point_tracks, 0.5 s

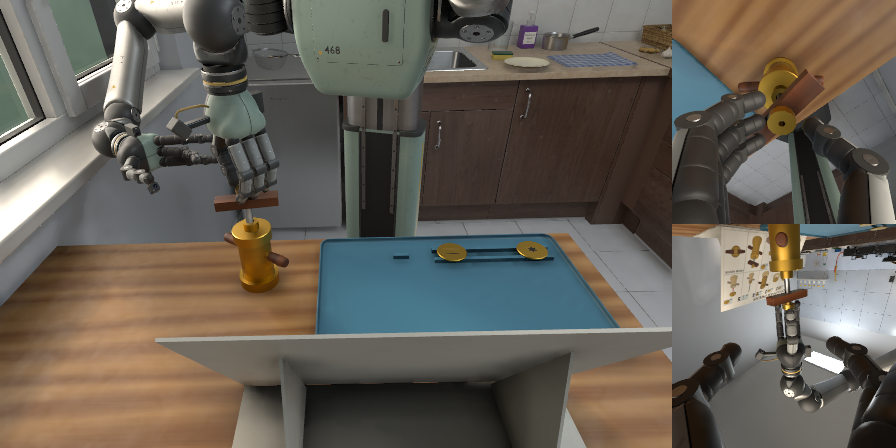R -305 -104 786, 76 33 -55, 64 -43 63, 80, tips 0 -50 145, 23 102 129, 0 48 147, -23 102 129. L -146 -65 664, 2 82 57, -71 -38 59, 35, tips 0 27 145, 23 -25 147, 0 -25 146, -23 -25 146. Base. Camera 505, -3 -84 -55
0: (137.8, 151.6, 0.852)
1: (145.7, 176.9, 0.754)
2: (193.6, 158.1, 0.817)
3: (0.000, -0.050, 0.145)
4: (0.023, 0.102, 0.129)
5: (0.000, 0.048, 0.147)
6: (-0.023, 0.102, 0.129)
10: (229.1, 106.7, 0.596)
11: (231.9, 175.9, 0.680)
12: (252.2, 187.3, 0.648)
13: (0.000, 0.027, 0.145)
14: (0.023, -0.025, 0.147)
15: (0.000, -0.025, 0.146)
16: (-0.023, -0.025, 0.146)
base: (0.000, 0.000, 0.000)

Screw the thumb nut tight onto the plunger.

0: (137.8, 151.5, 0.852)
1: (145.7, 176.9, 0.754)
2: (193.6, 158.1, 0.817)
10: (228.9, 107.1, 0.595)
11: (223.5, 185.4, 0.656)
12: (258.6, 179.4, 0.670)
16: (-0.023, -0.025, 0.147)
